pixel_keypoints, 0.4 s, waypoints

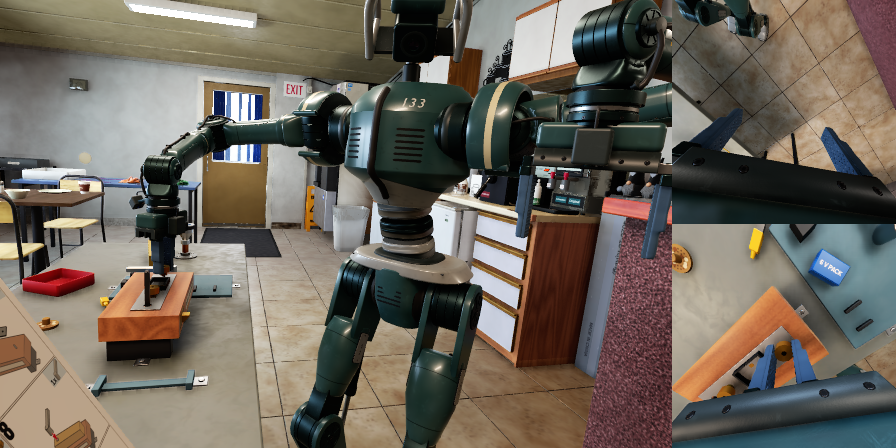R -376 93 879, -6 98 17, 25 -15 96, 22. L 272 13 447, -7 98 17, 79 16 -60, 110. Base. Camera 373, 7 -98 -17

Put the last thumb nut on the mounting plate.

R327481500322563518333561482 B500500500
